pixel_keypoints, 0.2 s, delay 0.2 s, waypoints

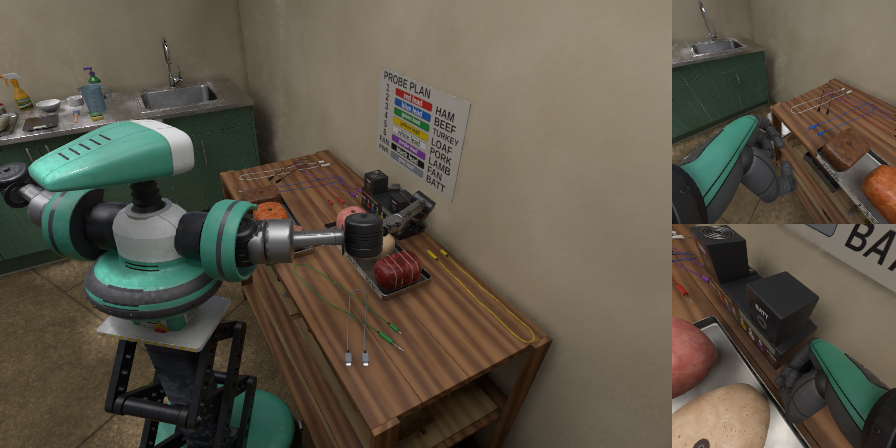R 233 31 1423, -41 71 57, 55 -31 78, 0, tips 21 44 80, 17 48 124, 6 44 75, -10 41 66, -22 39 60. L -549 -218 1468, 59 62 51, 15 54 -83, 11, tips 17 -28 106, 18 -65 108, 6 -43 74, -10 -40 66, -22 -39 60. Base. Camera 905, 0 -82 -57

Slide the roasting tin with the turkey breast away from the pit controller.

R580488517562525516564522516t500500500i501500500m500499500r500500500l500500500 L325375500350414497352407503t500500500i500500500m500500501r500500500l500500500 B500500500
